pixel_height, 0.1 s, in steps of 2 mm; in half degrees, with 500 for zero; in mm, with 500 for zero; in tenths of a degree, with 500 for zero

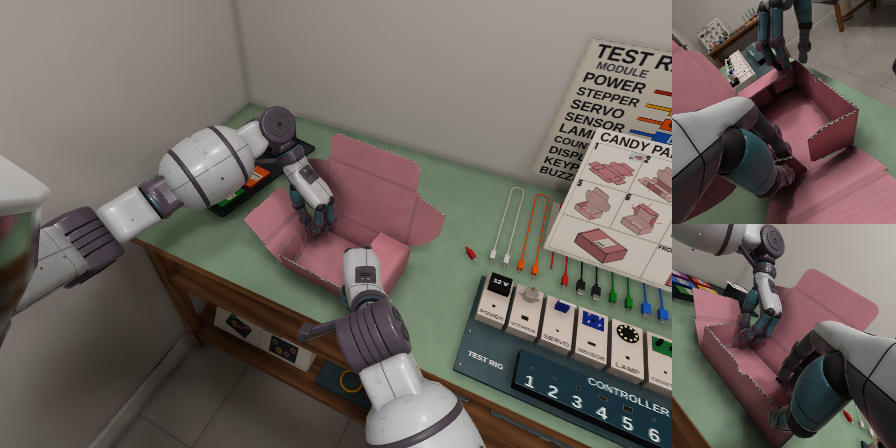R 46 663 468, 2 92 40, 5 -40 91, 41, tips 21 28 153, 29 88 155, 6 89 155. L -51 708 669, -1 100 -5, -82 2 57, 0, tips 22 -49 152, 32 -66 154, 6 -66 153. Base. Camera 1558, 1 72 69, 100 -1 0

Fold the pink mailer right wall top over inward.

R356284445501503501505t500498500i500502500m500504500 L312228419499500502500t505466484i496522489m500511495 B500500500
